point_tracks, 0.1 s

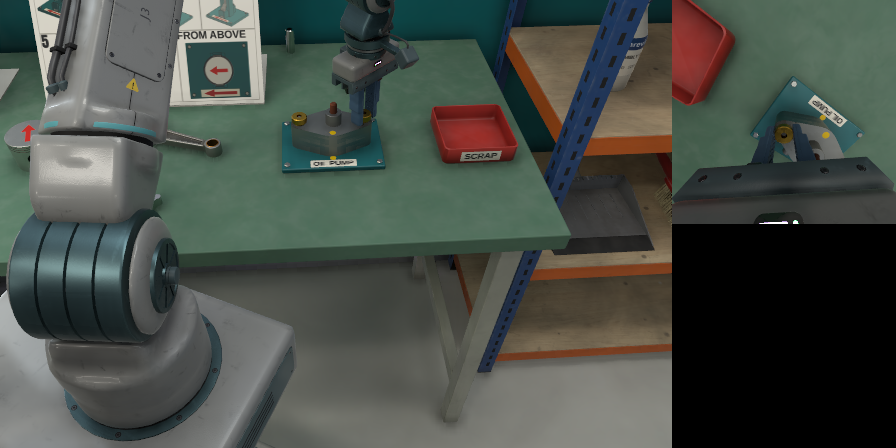R 48 -192 944, 0 69 73, -70 52 -49, 24. Base. Camera 625, 0 -69 -73
0: (365.6, 48.8, 0.857)
1: (371.5, 107.1, 0.955)
2: (354.2, 117.8, 0.933)
base: (0.000, 0.000, 0.000)

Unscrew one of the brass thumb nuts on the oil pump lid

0: (365.6, 49.0, 0.857)
1: (364.2, 109.4, 0.951)
2: (361.4, 115.9, 0.938)
